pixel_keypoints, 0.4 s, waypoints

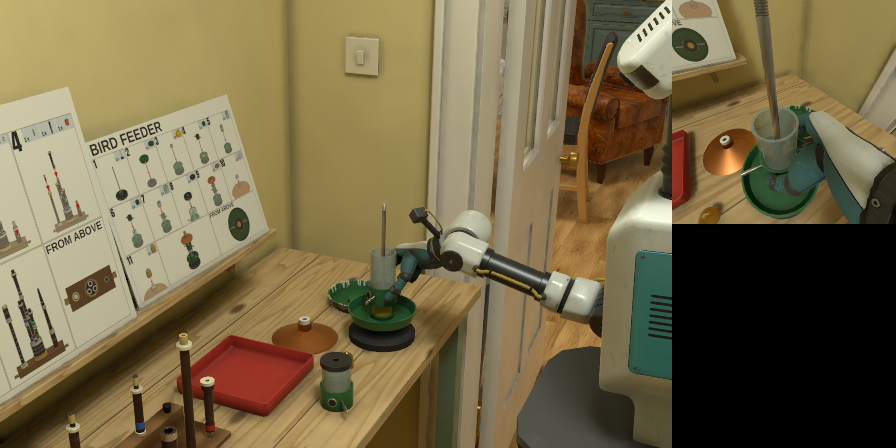R 97 128 1756, -59 79 15, -25 -36 90, 53, tips 16 11 124, 24 79 125, 6 78 125, -10 42 56, -22 42 51. Base. Camera 1623, 0 -93 -36

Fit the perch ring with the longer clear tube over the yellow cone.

R583538506551617508542598501t500512499i500494499m500494499r500500500l500500500 B500501500
